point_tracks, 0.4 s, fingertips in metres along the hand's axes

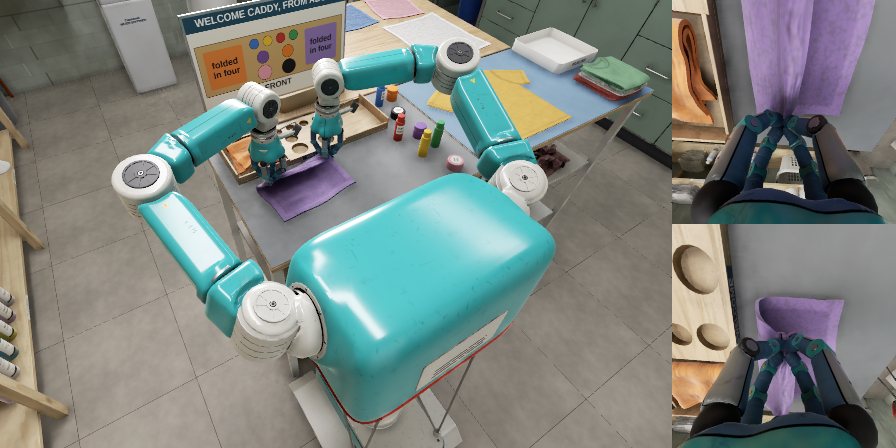R -25 -197 1027, -3 63 78, -13 77 -63, 5, tips 0 -9 122, 9 0 122, 0 10 123, -9 0 123. L -166 -121 961, -2 63 78, 99 11 -7, 3, tips 0 7 123, 10 0 124, 0 -9 122, -7 0 123. Base. Camera 747, 2 -63 -78
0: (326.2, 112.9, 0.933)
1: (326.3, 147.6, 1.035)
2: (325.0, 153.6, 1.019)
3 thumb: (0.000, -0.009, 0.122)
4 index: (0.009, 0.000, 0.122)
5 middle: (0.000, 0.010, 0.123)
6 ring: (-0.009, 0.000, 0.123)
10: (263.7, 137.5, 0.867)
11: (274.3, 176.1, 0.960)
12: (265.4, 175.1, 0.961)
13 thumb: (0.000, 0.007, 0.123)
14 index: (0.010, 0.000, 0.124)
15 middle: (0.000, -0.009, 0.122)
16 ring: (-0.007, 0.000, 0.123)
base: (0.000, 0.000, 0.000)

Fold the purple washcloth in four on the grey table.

0: (336.7, 125.6, 0.932)
1: (335.6, 159.8, 1.032)
2: (334.8, 164.7, 1.019)
3 thumb: (0.000, 0.022, 0.095)
4 index: (-0.031, 0.000, 0.080)
5 middle: (0.000, -0.031, 0.080)
6 ring: (0.031, 0.000, 0.079)
10: (276.4, 153.0, 0.861)
11: (285.6, 190.2, 0.954)
12: (277.8, 189.5, 0.955)
13 thumb: (0.000, -0.024, 0.094)
14 index: (-0.032, 0.000, 0.079)
15 middle: (0.000, 0.031, 0.080)
16 ring: (0.033, 0.000, 0.078)
